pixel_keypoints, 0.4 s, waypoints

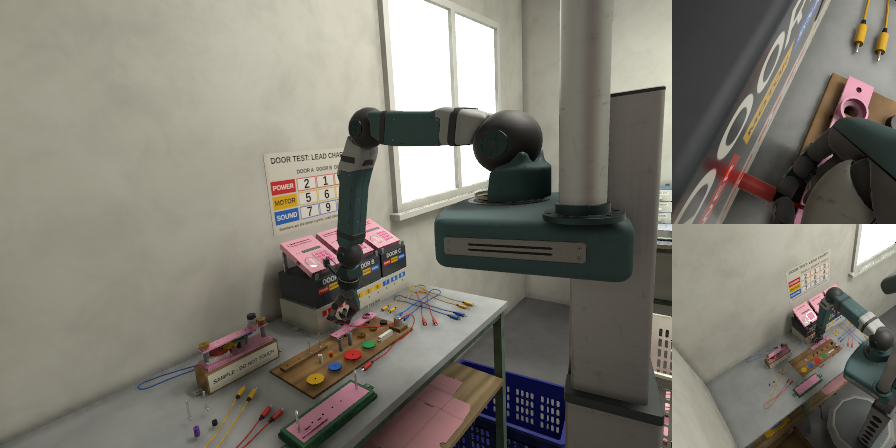R -4 309 1105, -55 83 -3, 68 47 56, 0, tips 16 39 105, 19 53 107, 7 44 64. Camera 527, -10 -98 -18

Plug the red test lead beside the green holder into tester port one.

R518598502494646502499649502t503506496i501495495m500501504
